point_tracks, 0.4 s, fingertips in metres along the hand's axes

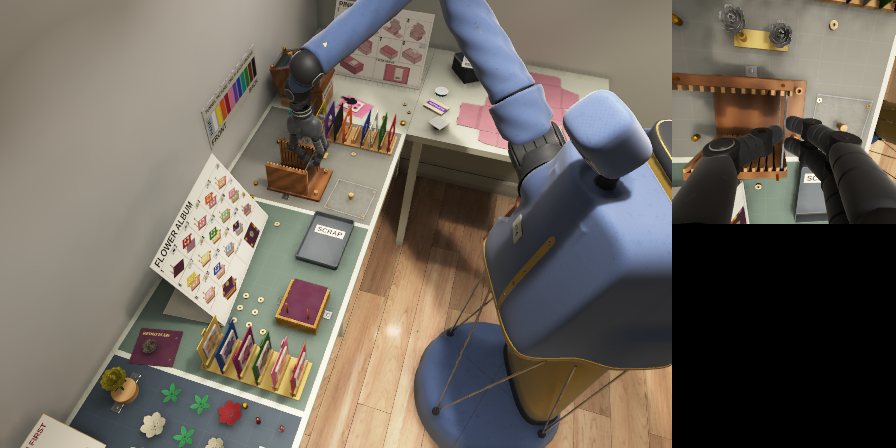R -83 -208 1549, 9 64 77, 95 18 -26, 1, tips 0 -13 176, 15 11 178, -15 11 178. Base. Camera 1204, 1 -62 -78
0: (304.0, 128.3, 1.457)
1: (306.1, 157.3, 1.552)
2: (312.2, 158.3, 1.546)
3 thumb: (0.000, -0.013, 0.176)
4 index: (0.015, 0.011, 0.178)
5 middle: (-0.015, 0.011, 0.178)
base: (0.000, 0.000, 0.000)

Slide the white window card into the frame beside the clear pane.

0: (304.1, 127.3, 1.455)
1: (305.3, 156.3, 1.550)
2: (313.2, 157.6, 1.543)
3 thumb: (0.000, -0.015, 0.175)
4 index: (0.015, 0.014, 0.178)
5 middle: (-0.015, 0.014, 0.178)
